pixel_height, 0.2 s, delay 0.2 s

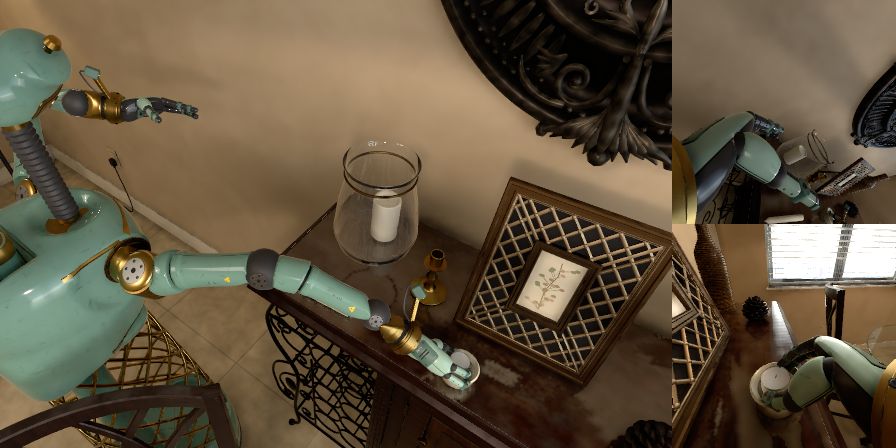R 238 782 407, 65 70 29, 43 -3 -90, 38, tips 13 16 104, 18 64 106, 4 68 104. L -330 493 807, 86 3 -51, -48 -32 -82, 81, tips 13 10 103, 18 -89 104, 3 -89 105. Camera 828, 1 71 70, 100 -1 0

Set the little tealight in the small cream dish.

R457360052500500501518t498488501i500502500m497511501 L176114335500500500500
